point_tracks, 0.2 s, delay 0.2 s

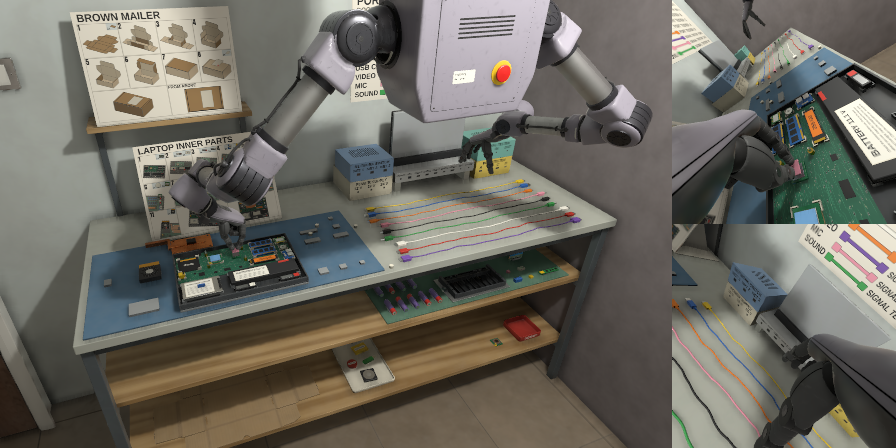R 470 -199 1577, 0 86 52, -59 -42 69, 96, tips 15 -12 123, 26 105 124, 5 106 125, -16 106 122, -40 102 103. L -294 62 1365, -1 85 52, -83 28 -48, 0, tips 15 -40 125, 21 -55 126, 5 -45 63, -12 -42 56, -28 -40 51. Base. Camera 814, 0 -86 -52
0: (481.5, 129.1, 1.515)
1: (489.8, 169.5, 1.537)
2: (462.1, 157.9, 1.617)
3: (0.015, -0.012, 0.123)
4: (0.026, 0.105, 0.124)
5: (0.005, 0.106, 0.125)
6: (-0.016, 0.106, 0.122)
7: (-0.040, 0.102, 0.103)
10: (229.1, 208.2, 1.302)
11: (230.2, 245.3, 1.360)
12: (236.6, 243.2, 1.369)
13: (0.015, -0.040, 0.125)
14: (0.021, -0.055, 0.126)
15: (0.005, -0.045, 0.063)
16: (-0.012, -0.042, 0.056)
17: (-0.028, -0.040, 0.051)
base: (0.000, 0.000, 0.000)

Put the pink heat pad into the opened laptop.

0: (481.5, 129.0, 1.515)
1: (489.8, 169.4, 1.537)
2: (462.2, 157.8, 1.617)
10: (229.5, 210.7, 1.314)
11: (230.8, 248.1, 1.369)
12: (237.4, 246.3, 1.377)
13: (0.015, -0.048, 0.122)
14: (0.020, -0.047, 0.123)
16: (-0.012, -0.043, 0.056)
